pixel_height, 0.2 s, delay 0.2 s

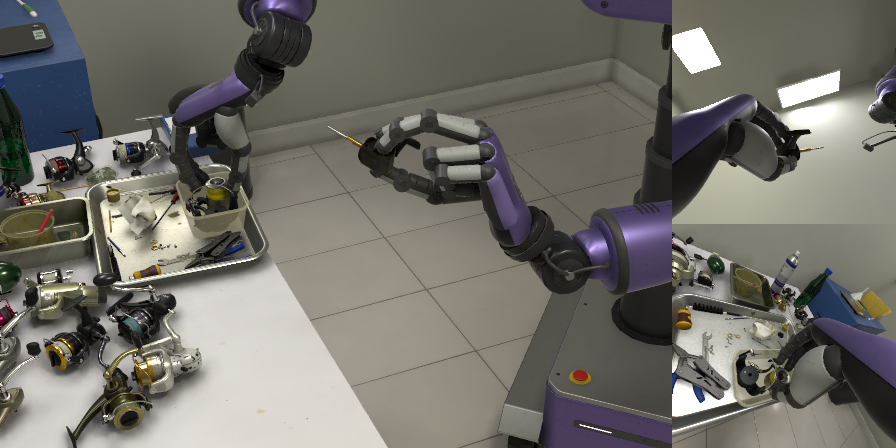R -272 997 1767, 0 100 0, -93 0 36, 46, tips 26 46 218, 42 119 219, 11 118 219, -17 70 116, -37 69 105. L 54 769 1425, -99 -15 1, -15 99 2, 26, tips 27 -55 217, 42 -107 219, 11 -106 219, -17 -76 98, -40 -73 89. Camera 1063, -2 53 85, 100 4 0

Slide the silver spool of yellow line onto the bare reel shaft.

R215182060500500500501t500500500i500500500m501501501r500500500l500500500 L388154295500500500485t501471491i497511497m499517492r500500500l500500500
